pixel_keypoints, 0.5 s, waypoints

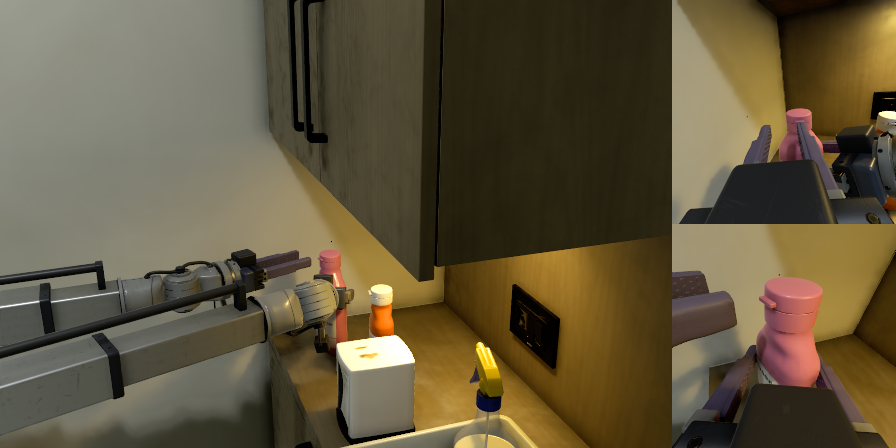R -8 135 1491, 13 2 99, 99 3 -14, 63. L -71 67 1439, 81 -20 54, 58 26 -77, 32. Camera 744, -2 -94 -34

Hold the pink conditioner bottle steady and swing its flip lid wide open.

R486608500476600499513603500 L417573511479562512465550512
